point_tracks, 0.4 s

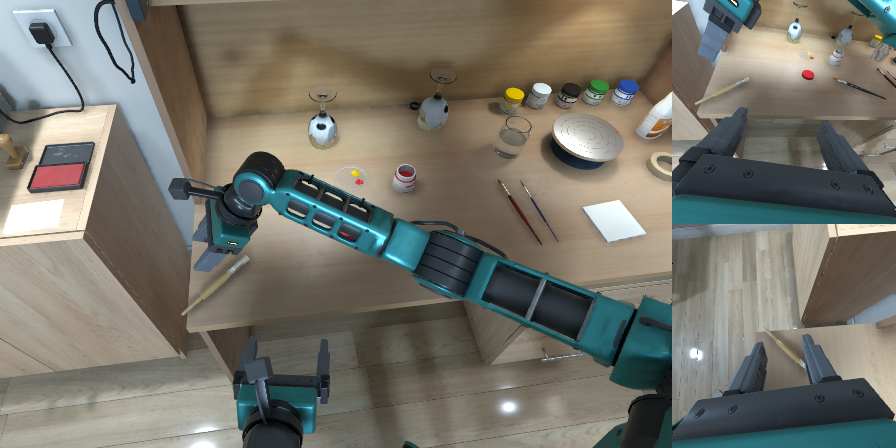R -230 46 733, -58 53 62, -21 -83 51, 49. L -70 185 624, 2 -41 91, 100 5 0, 94. Camera 771, 2 -59 -81
0: (232.1, 211.6, 0.659)
1: (203.4, 267.2, 0.715)
2: (201.3, 233.0, 0.750)
10: (275.3, 416.4, 0.514)
11: (325.9, 350.7, 0.624)
12: (248.7, 347.1, 0.624)

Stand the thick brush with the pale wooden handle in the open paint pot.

0: (235.7, 225.9, 0.688)
1: (207.9, 278.2, 0.745)
2: (205.6, 244.8, 0.780)
10: (277.6, 422.5, 0.545)
11: (325.5, 358.8, 0.654)
12: (251.9, 355.4, 0.654)
